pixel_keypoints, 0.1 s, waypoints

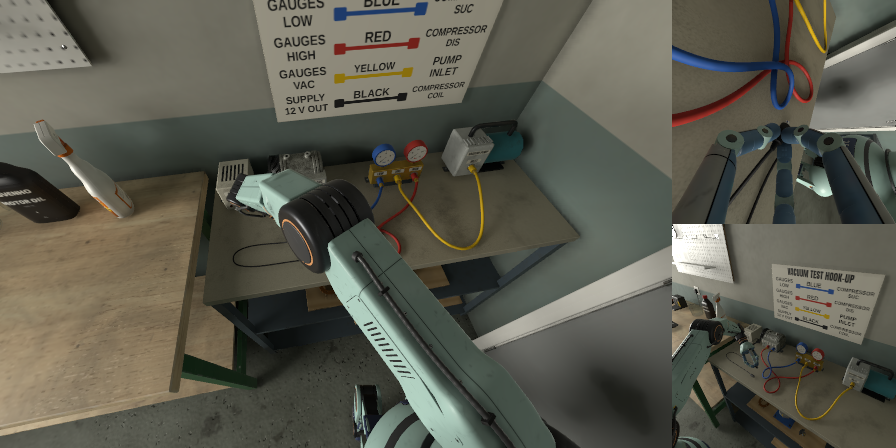R -14 30 729, 81 42 42, 18 50 -85, 6, tips 0 -13 146, 5 3 143, -13 8 146. Base. Camera 667, 0 -58 -82

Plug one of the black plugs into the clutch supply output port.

R456487498492511495494516505t500505497i499500500m506491495 B500500500
